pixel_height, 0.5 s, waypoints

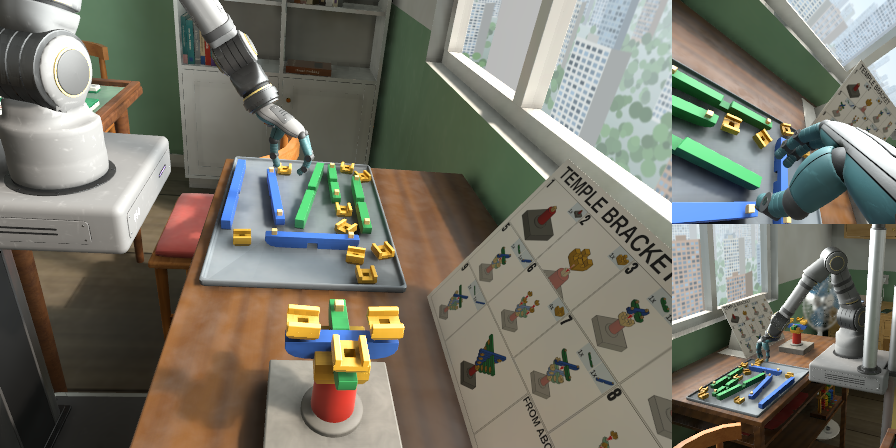R -52 369 828, 3 100 -2, 92 -3 -40, 40, tips 12 13 105, 20 66 106, 5 66 106. Base. Camera 493, 5 51 86, 100 -10 0

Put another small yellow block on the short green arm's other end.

R285148072501451504499t500500500i500499500m500500500 B500500500
